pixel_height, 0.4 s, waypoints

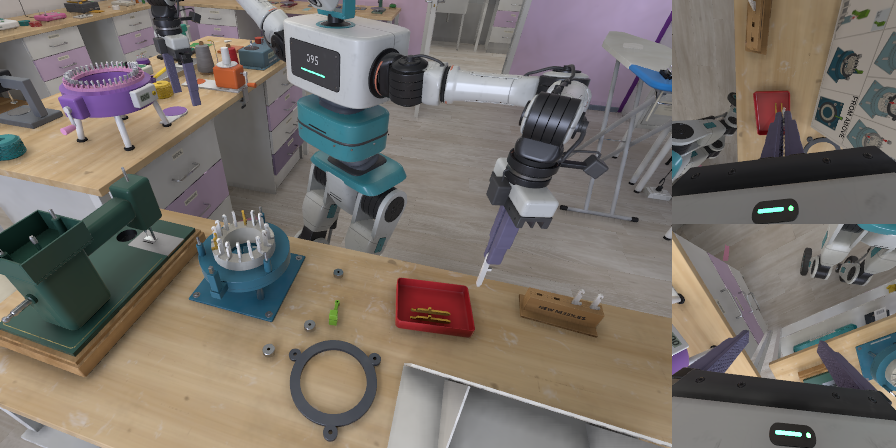R -447 383 1062, 0 100 0, 66 0 -75, 128. L 294 448 454, 0 100 0, -3 0 -100, 4. Base. Camera 685, 1 64 77, 100 -2 0

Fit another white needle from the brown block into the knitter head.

R185093303500500500500 L415236252500484500496 B500500500
